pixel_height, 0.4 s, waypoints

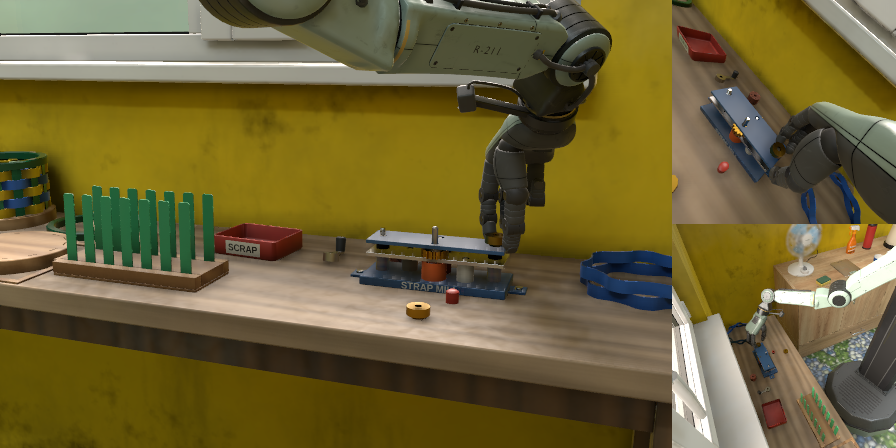R 213 224 901, -1 100 0, 1 0 100, 37, tips 20 31 149, 34 90 151, 8 84 151, -13 48 79. Camera 304, 0 23 97, 100 0 0

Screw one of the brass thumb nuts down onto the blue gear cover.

R499230078500501499494t500500500i497490498m500497499r500500500
